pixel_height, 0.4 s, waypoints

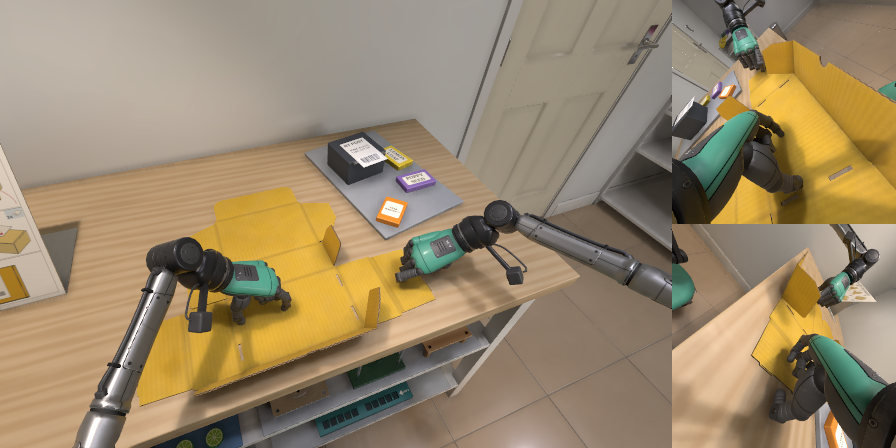R 189 615 444, -19 95 25, -92 -8 -37, 29, tips 16 17 107, 16 77 107, 6 44 74, -10 40 66, -21 39 59. L -118 598 340, -1 100 1, -93 0 -35, 46, tips 15 -4 125, 15 -87 125, 6 -44 73, -10 -40 65, -22 -40 59. Base. Camera 614, 2 72 70, 100 -3 0

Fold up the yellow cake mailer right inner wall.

R406276000500498500501t501500500i500501500m500500500r500500500l500500500 L263316002497500503501t500499500i500497501m500500500r500500500l500500500 B500500500
